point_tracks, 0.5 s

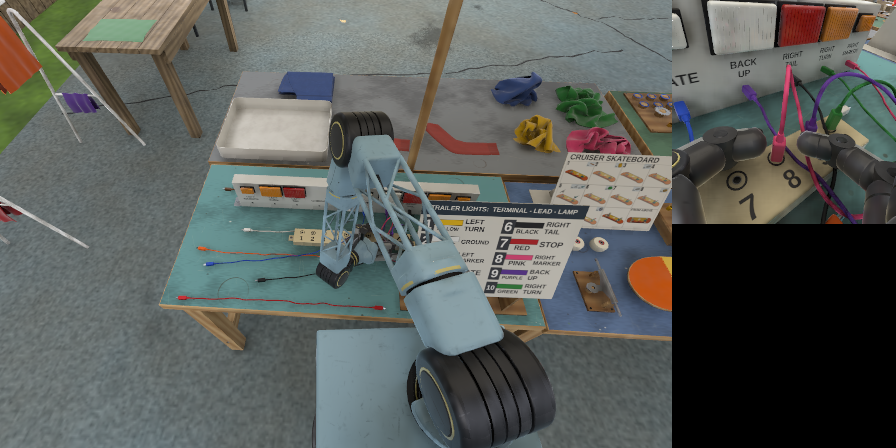R 170 32 1179, 65 -43 63, 75 51 -43, 26, tips 0 -27 158, 30 112 167, 0 22 160, -30 117 164. Base. Head -2 57. Camera 1909, 0 -55 -83
0: (361.6, 247.1, 1.104)
1: (376.0, 228.5, 1.189)
2: (386.0, 234.9, 1.170)
3: (0.000, -0.027, 0.158)
4: (0.030, 0.112, 0.167)
5: (0.000, 0.022, 0.160)
6: (-0.030, 0.117, 0.164)
base: (0.000, 0.000, 0.000)
head: (-0.027, 0.988)

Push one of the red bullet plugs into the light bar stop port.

0: (361.6, 246.7, 1.102)
1: (376.2, 228.2, 1.187)
2: (385.7, 234.3, 1.168)
3: (0.000, -0.025, 0.158)
4: (0.030, 0.124, 0.158)
6: (-0.030, 0.125, 0.157)
head: (-0.029, 0.987)
